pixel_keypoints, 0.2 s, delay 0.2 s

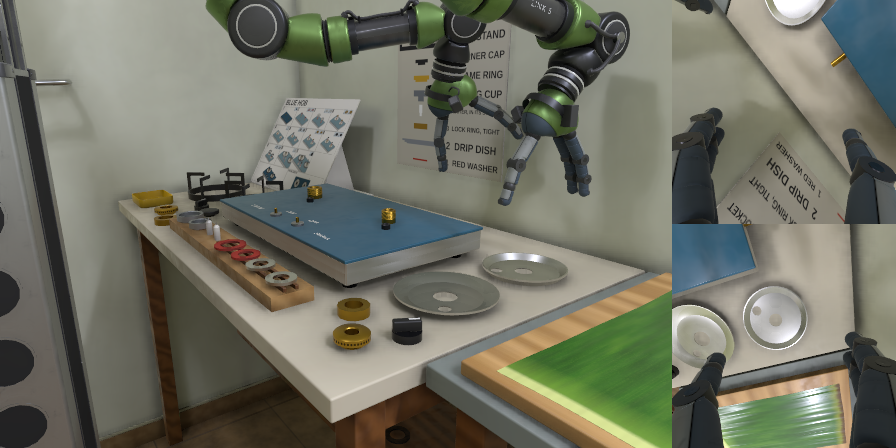R 325 -52 791, 3 96 27, 92 -13 37, 126, tips 0 -75 146, 12 74 147, -12 74 147. L 270 -145 962, 52 80 32, -84 38 39, 126, tips 0 75 145, 12 -74 147, -12 -74 147. Base. Camera 1131, -3 -96 -27

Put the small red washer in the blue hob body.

R710378517667500516737483515 L611341514 B500500500
